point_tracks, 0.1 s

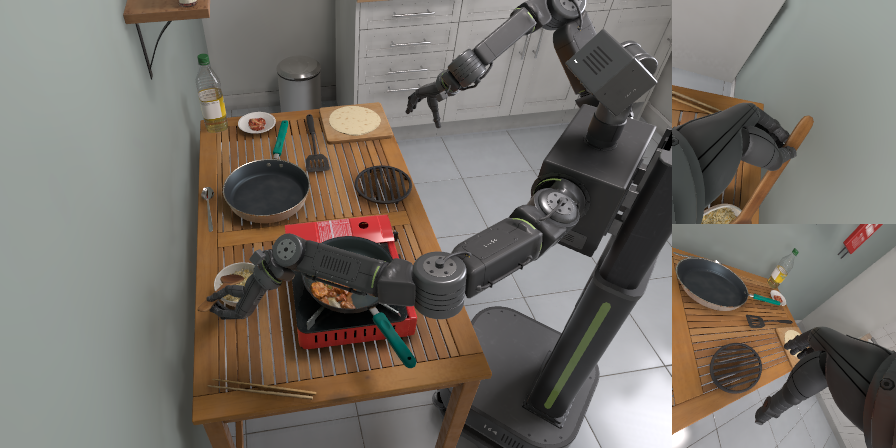R 235 -287 1424, 1 71 71, -70 -50 51, 81, tips 13 -10 103, 18 89 104, 3 90 105, -11 90 102, -24 88 86. L -253 161 1084, -96 4 26, -3 -100 7, 0, tips 14 -34 103, 18 -45 105, 4 -43 105, -10 -41 101, -23 -72 92. Camera 1108, -1 -71 -71
0: (427.5, 75.8, 1.339)
1: (437.3, 123.8, 1.399)
2: (408.0, 108.8, 1.450)
3: (0.013, -0.010, 0.103)
4: (0.018, 0.089, 0.104)
5: (0.003, 0.090, 0.105)
6: (-0.011, 0.090, 0.102)
7: (-0.024, 0.088, 0.086)
10: (265.6, 301.4, 1.053)
11: (210.9, 296.7, 1.084)
12: (211.0, 306.6, 1.083)
13: (0.014, -0.034, 0.103)
14: (0.018, -0.045, 0.105)
15: (0.004, -0.043, 0.105)
16: (-0.010, -0.041, 0.101)
17: (-0.023, -0.072, 0.092)

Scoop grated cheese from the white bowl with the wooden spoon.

0: (427.6, 75.8, 1.339)
1: (437.3, 123.8, 1.399)
2: (408.0, 108.8, 1.450)
10: (264.0, 277.1, 1.075)
11: (211.0, 280.3, 1.108)
12: (211.5, 289.9, 1.104)
13: (0.014, -0.069, 0.081)
14: (0.015, -0.020, 0.090)
15: (0.005, -0.028, 0.096)
16: (-0.010, -0.037, 0.099)
